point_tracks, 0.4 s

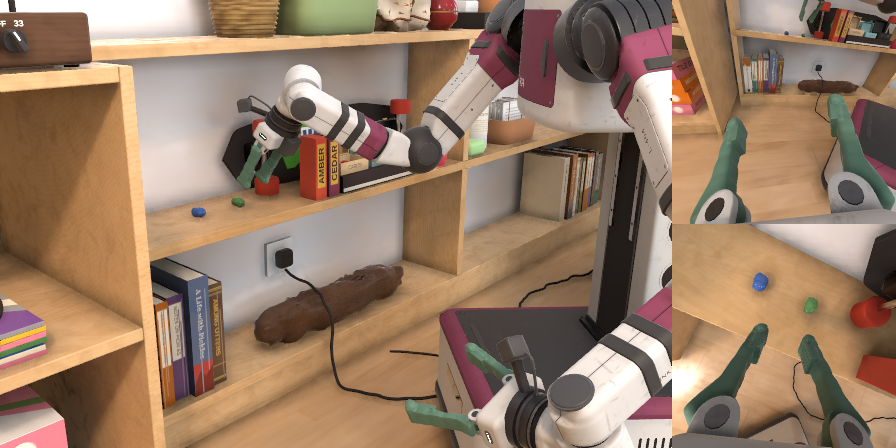R -157 -92 1335, -47 72 51, 54 -22 81, 40. L 138 199 863, -60 -13 79, 72 -52 46, 100. Camera 814, 0 -95 -30
0: (280.3, 126.2, 1.274)
1: (243.8, 178.0, 1.311)
2: (263.6, 172.9, 1.360)
10: (523.2, 415.1, 0.768)
11: (475.2, 352.8, 0.890)
12: (413.3, 413.0, 0.835)

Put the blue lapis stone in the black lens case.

0: (243.2, 137.7, 1.271)
1: (203.7, 184.8, 1.312)
2: (224.6, 179.1, 1.361)
10: (523.2, 415.2, 0.768)
11: (475.3, 352.8, 0.890)
12: (413.4, 413.0, 0.835)
